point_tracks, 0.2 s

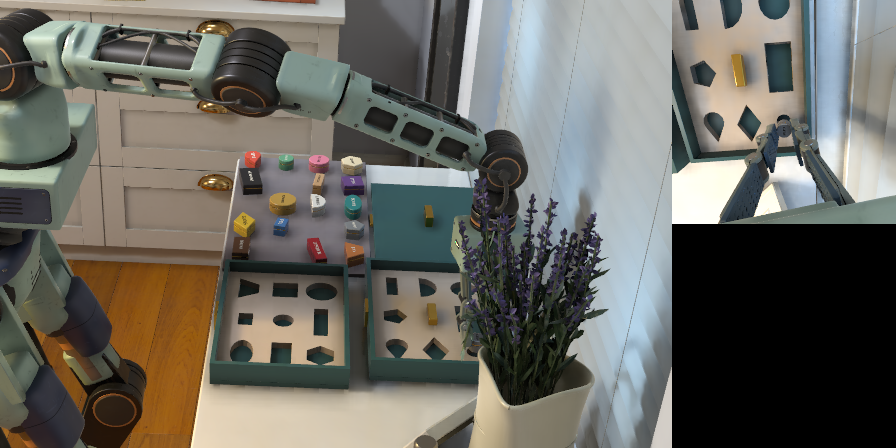R 209 155 1628, -4 86 51, 98 -6 19, 21. Base. Camera 1015, 5 -86 -51
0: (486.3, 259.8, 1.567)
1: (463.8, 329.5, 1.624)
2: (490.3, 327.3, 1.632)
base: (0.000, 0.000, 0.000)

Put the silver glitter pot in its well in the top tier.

0: (486.3, 261.1, 1.572)
1: (464.7, 330.6, 1.629)
2: (488.2, 328.7, 1.636)
